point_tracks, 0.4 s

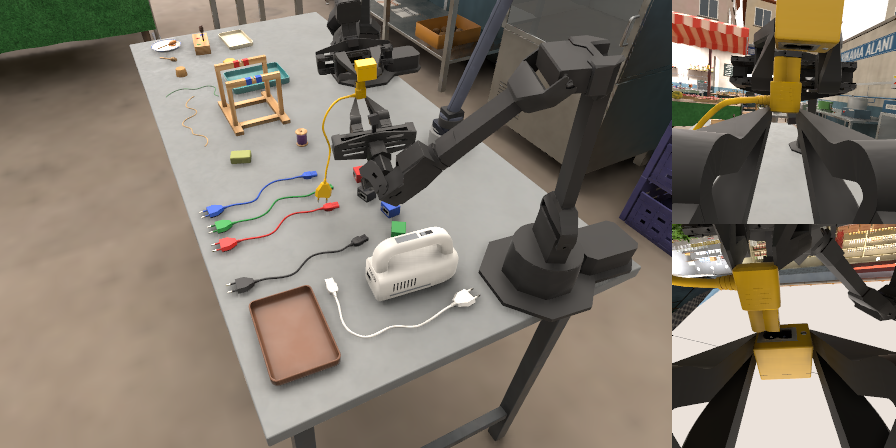R 52 -276 838, 17 54 -83, 98 -18 8, 34. L 49 -226 872, -21 -85 49, 98 -19 10, 17. Camera 695, -2 -73 -68
0: (350.7, 54.8, 0.937)
1: (349.4, 73.0, 0.836)
2: (378.5, 68.3, 0.841)
10: (377.0, 152.1, 0.814)
11: (370.5, 101.2, 0.874)
12: (351.2, 104.4, 0.871)

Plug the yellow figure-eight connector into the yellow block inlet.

0: (350.8, 54.7, 0.937)
1: (352.1, 72.5, 0.836)
2: (375.9, 68.7, 0.840)
10: (379.7, 153.6, 0.815)
11: (371.3, 103.4, 0.875)
12: (357.2, 105.6, 0.873)
